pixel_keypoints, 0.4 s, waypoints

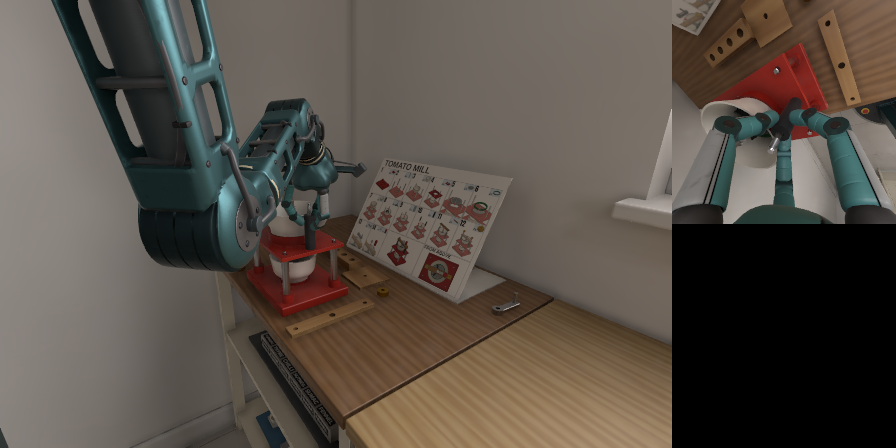R -53 -10 727, -6 80 60, -46 51 -73, 17, tips 0 -16 152, 14 8 152, -16 9 152. Base. Camera 420, -1 -95 -32

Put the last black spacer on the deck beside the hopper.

R475415500479484504468499496t500495499i505503499m496502500 B500500500
